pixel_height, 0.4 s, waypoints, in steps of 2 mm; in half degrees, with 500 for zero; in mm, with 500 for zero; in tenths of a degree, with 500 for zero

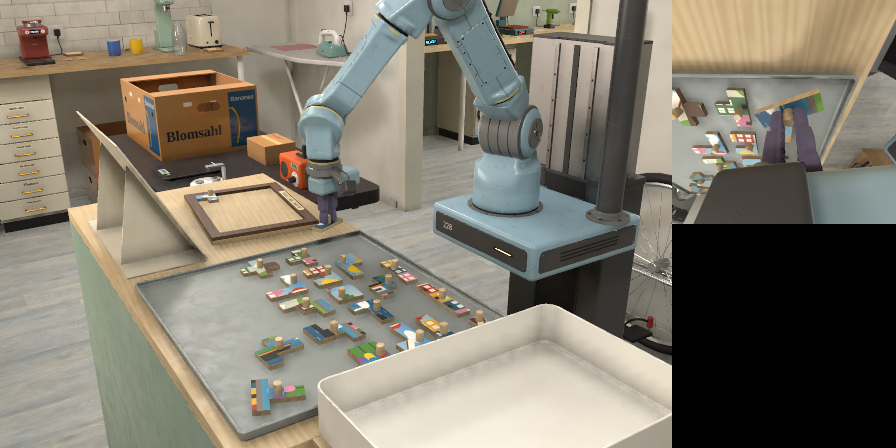R -32 485 1306, 0 100 0, 73 0 68, 10. Base. Camera 1417, -1 36 93, 100 2 0

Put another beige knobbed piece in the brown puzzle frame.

R308198472500441500490 B500500500
